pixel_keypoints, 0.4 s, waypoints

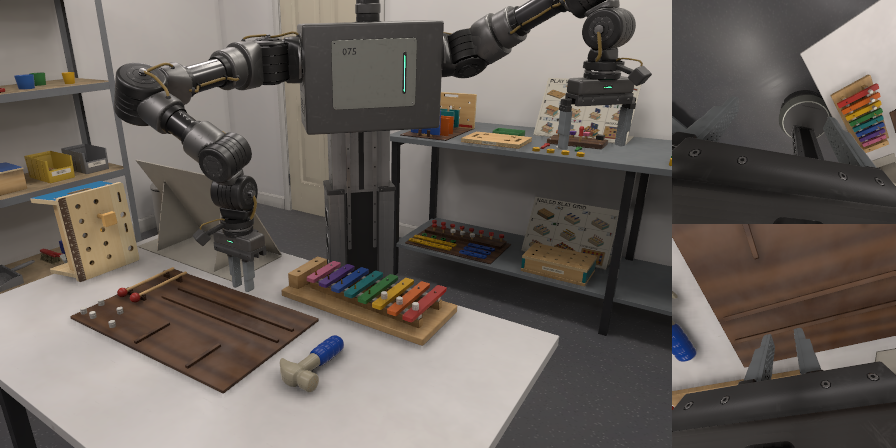R -202 129 1172, 3 94 35, -81 -19 56, 27. L 505 -163 1061, 3 93 36, -99 7 -12, 110. Base. Camera 643, -3 -93 -36

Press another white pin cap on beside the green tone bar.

R325514499340595499326586499 L762282500722378500783372500 B500500500
